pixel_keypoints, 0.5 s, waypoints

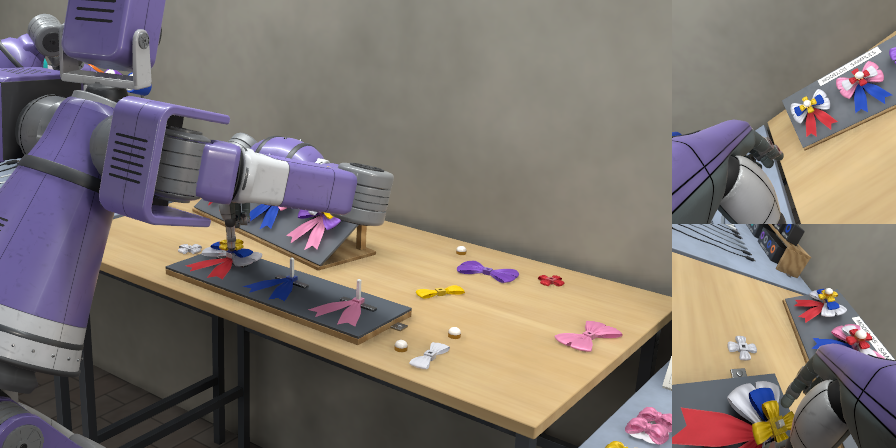R -209 30 1854, -3 95 32, -10 -32 94, 25, tips 15 19 125, 15 75 126, 7 44 74, -10 40 66. L -497 -209 1967, -3 95 32, -62 23 -75, 96, tips 15 12 123, 21 -106 124, 4 -106 125, -13 -107 122. Base. Camera 690, 3 -95 -32

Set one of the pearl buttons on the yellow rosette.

R400404489400495493400488485t501515497i501487497m500500498r500500498 L263267500
